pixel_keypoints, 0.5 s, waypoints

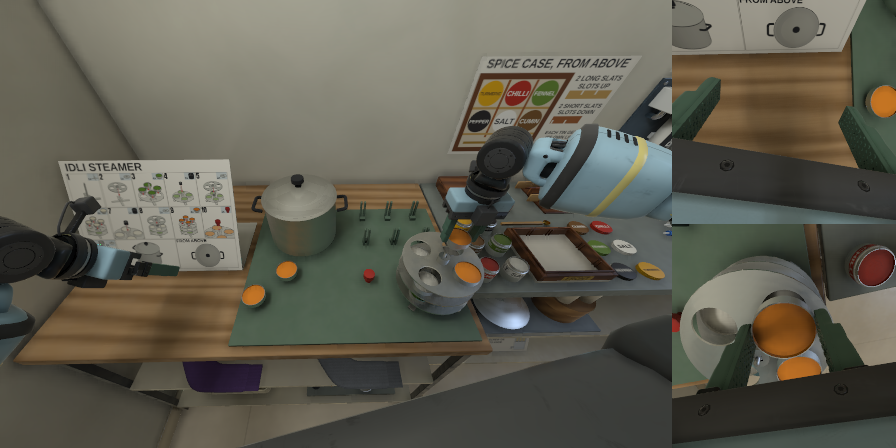R 283 27 550, 0 71 70, 100 0 1, 55. L -390 85 495, 12 26 96, 97 16 -17, 110. Base. Head -12 45. Camera 572, 0 -71 -71

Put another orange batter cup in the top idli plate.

R641460515606520513633520512 L246549500 B500500500
